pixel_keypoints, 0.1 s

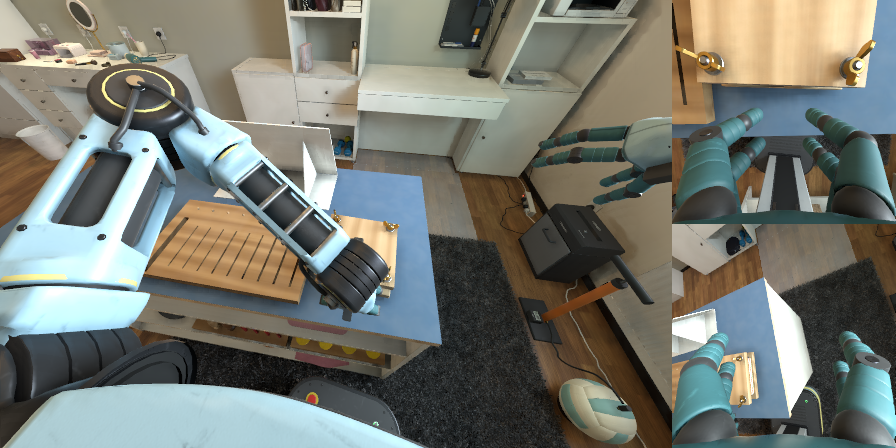R 416 -90 388, -11 9 99, 87 48 5, 112, tips 19 -66 131, 19 66 131, -19 66 131, -19 -66 131. L 32 157 474, 5 43 90, 98 15 -13, 43, tips 19 30 131, 19 -30 131, -19 -29 131, -19 30 131. Base. Head 17 50. Camera 1330, 0 -65 -76

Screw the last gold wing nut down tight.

R852373500t500501501i500500500m500500500r500500500 L514594506527613505501604503i500500500m500500500r500500500 B500500500
